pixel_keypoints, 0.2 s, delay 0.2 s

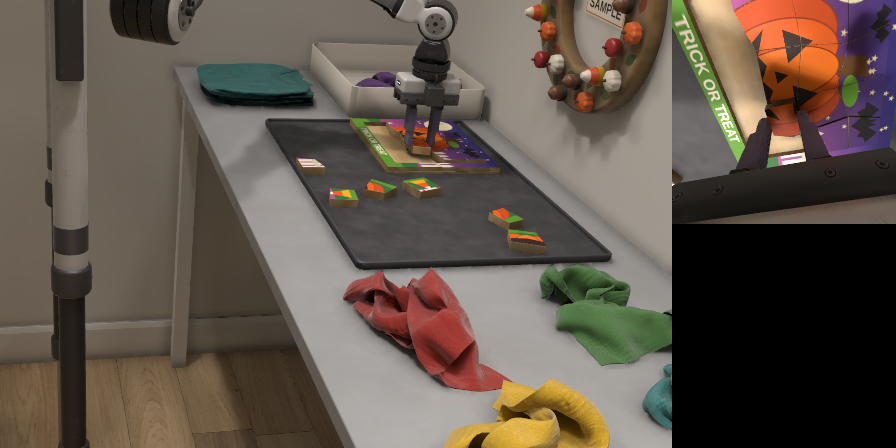R 155 -158 1922, -11 91 41, 96 -1 28, 32. Base. Camera 663, 11 -91 -41

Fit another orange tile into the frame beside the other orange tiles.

R594282503566374501601375504 B500500500
